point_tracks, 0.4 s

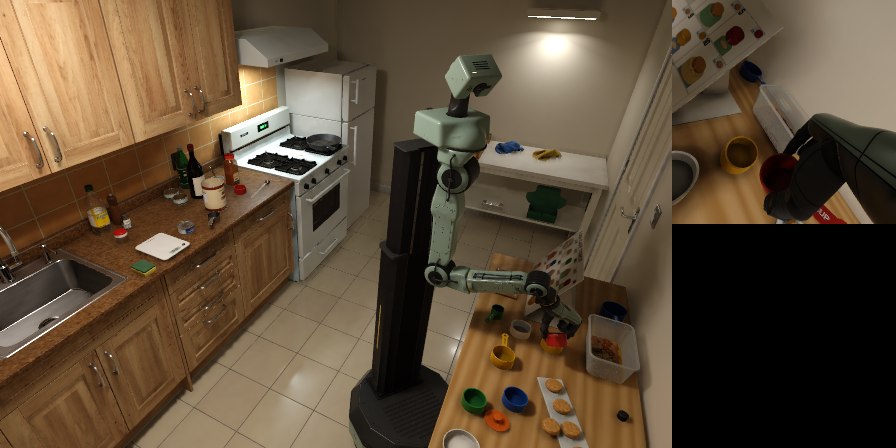R 797 398 1471, 0 90 44, 100 2 -4, 40, tips 19 14 149, 20 93 150, 8 54 76, -14 51 68. Base. Camera 2085, 1 -86 -52
0: (564.3, 306.7, 1.418)
1: (547.6, 333.3, 1.472)
2: (564.7, 333.8, 1.470)
3: (0.019, 0.014, 0.149)
4: (0.020, 0.093, 0.150)
5: (0.008, 0.054, 0.076)
6: (-0.014, 0.051, 0.068)
base: (0.000, 0.000, 0.000)

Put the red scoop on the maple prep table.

0: (558.1, 327.9, 1.390)
1: (539.1, 340.1, 1.489)
2: (552.1, 341.5, 1.483)
3: (0.020, 0.035, 0.147)
4: (0.022, 0.073, 0.147)
